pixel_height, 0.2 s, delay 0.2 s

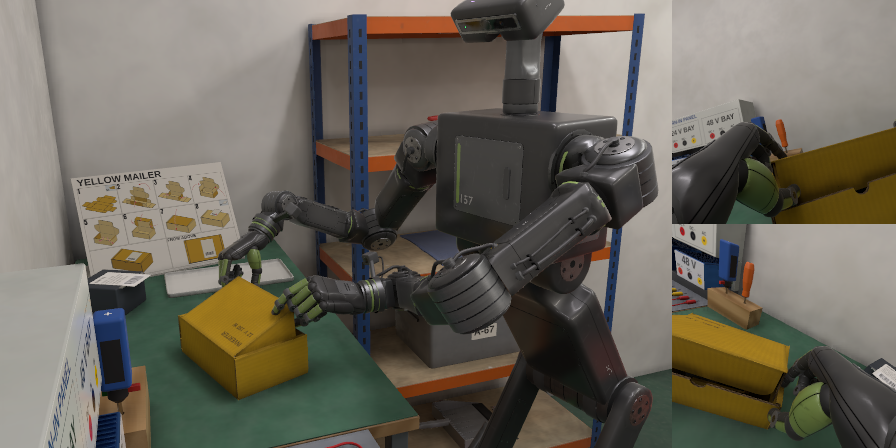R -212 468 1166, 1 92 -38, -85 -19 -49, 18, tips 15 24 124, 15 70 126, 6 44 75, -10 40 66, -21 39 59. L -100 446 998, -82 57 0, 51 72 47, 20, tips 15 -23 124, 15 -73 125, 7 -43 67, -10 -42 59, -22 -40 54. Base. Camera 556, -1 27 96, 100 3 0

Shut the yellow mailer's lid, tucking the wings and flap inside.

R234282107503502507499t500500500i500498500m500500500r500500500l499500500 L289315109516499475499t500501500i501500500m500500500r500500500l500500500 B500500500
